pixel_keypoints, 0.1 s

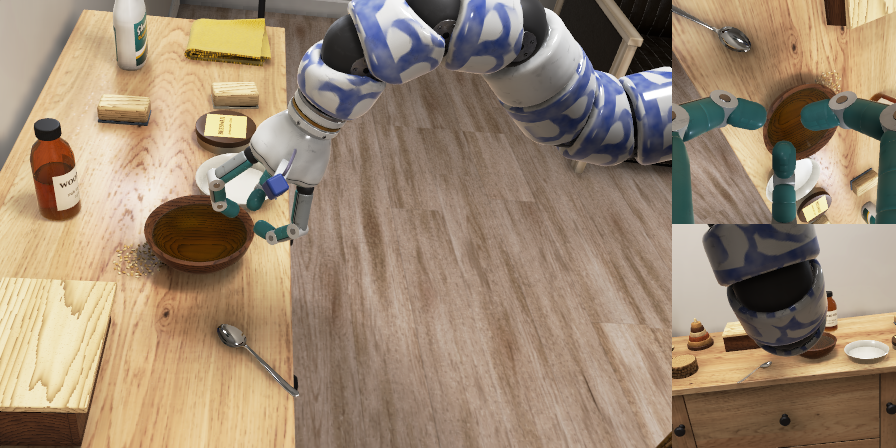R -104 -7 803, -52 66 54, -65 -72 26, 28, tips 0 -22 133, 19 11 132, -19 11 132. Camera 688, 13 -76 -64

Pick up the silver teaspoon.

R462405494432541499397498491t500500500i500500500m500500500
